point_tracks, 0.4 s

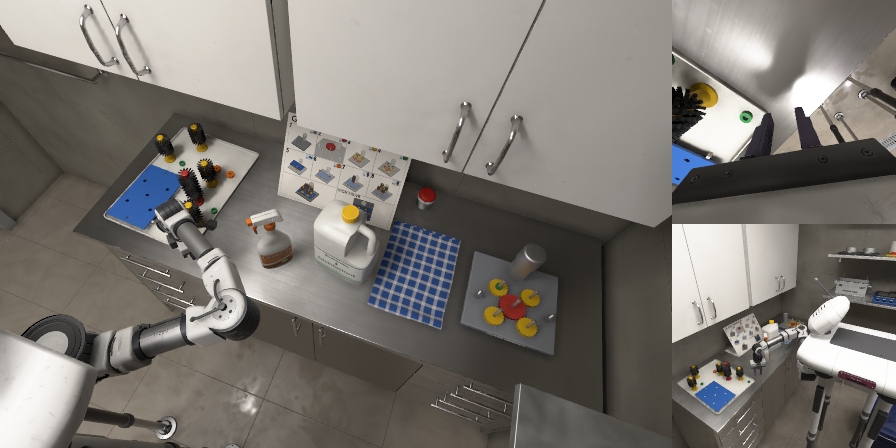R -445 84 1186, -8 50 86, 47 78 -41, 31. Base. Camera 1124, 3 -53 -85
0: (181.5, 231.4, 1.082)
1: (189.3, 243.5, 1.196)
2: (194.4, 256.7, 1.175)
base: (0.000, 0.000, 0.000)

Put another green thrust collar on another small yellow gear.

0: (170.0, 215.2, 1.123)
1: (179.1, 229.7, 1.236)
2: (185.8, 241.0, 1.216)
